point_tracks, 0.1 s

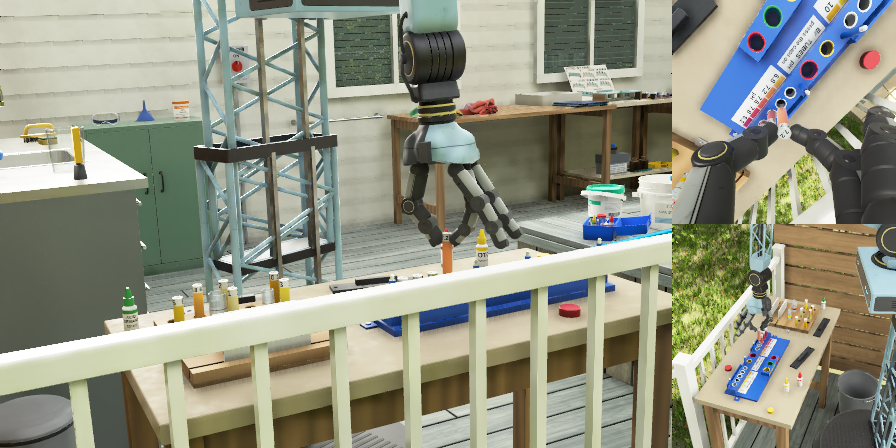R 176 13 1257, 10 98 18, 87 0 -50, 10, tips 0 -18 176, 30 103 173, 0 15 178, -30 99 175. Camera 432, -5 -98 -21
0: (439.1, 156.7, 1.235)
1: (436.2, 231.2, 1.264)
2: (453.7, 231.3, 1.249)
3: (0.000, -0.018, 0.176)
4: (0.030, 0.103, 0.173)
5: (0.000, 0.015, 0.178)
6: (-0.030, 0.099, 0.175)

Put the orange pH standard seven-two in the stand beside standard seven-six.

0: (439.3, 171.8, 1.242)
1: (439.5, 245.6, 1.268)
2: (451.2, 245.8, 1.258)
3: (0.000, -0.008, 0.172)
4: (0.030, 0.108, 0.170)
5: (0.000, 0.001, 0.172)
